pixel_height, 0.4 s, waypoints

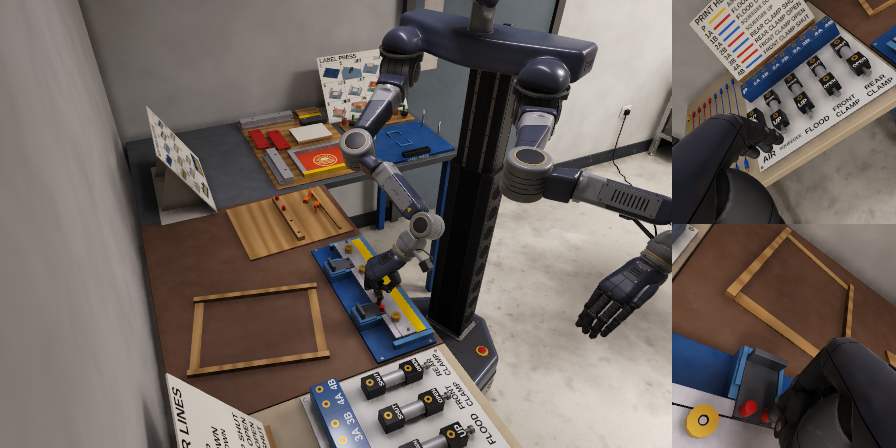R 107 938 929, 0 100 -1, -99 0 -14, 0, tips 21 43 80, 18 43 123, 7 44 75, -10 40 67, -22 39 60. L 531 740 677, 0 100 0, 91 0 42, 96, tips 15 12 123, 21 -106 124, 4 -106 125, -13 -107 122, -28 -104 102. Base. Camera 1014, -1 60 80, 100 1 0

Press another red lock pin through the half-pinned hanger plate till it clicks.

R377298062501500500500t500501500i498508503m500500500r500500500l501500501 L604314273 B500500500
